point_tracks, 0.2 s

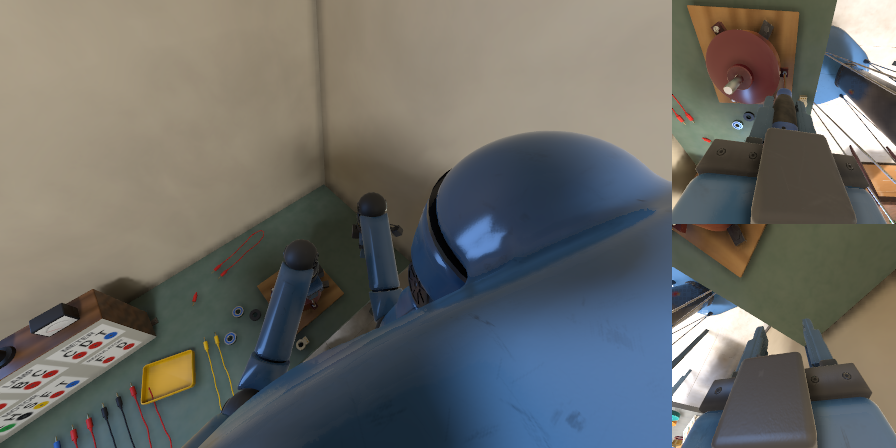R 96 78 855, 0 56 83, 4 -83 56, 52. L -79 198 758, 0 56 83, 53 70 -48, 30. Base. Camera 951, 0 -56 -83
0: (366.9, 226.6, 0.756)
1: (363.4, 255.6, 0.835)
2: (363.0, 237.1, 0.875)
10: (304.8, 272.7, 0.659)
11: (312.8, 295.6, 0.746)
12: (304.8, 282.1, 0.770)
base: (0.000, 0.000, 0.000)

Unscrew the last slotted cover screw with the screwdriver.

0: (366.8, 226.5, 0.756)
1: (363.4, 255.5, 0.835)
2: (362.9, 237.0, 0.875)
10: (305.2, 273.3, 0.660)
11: (314.7, 292.5, 0.753)
12: (303.6, 285.9, 0.765)
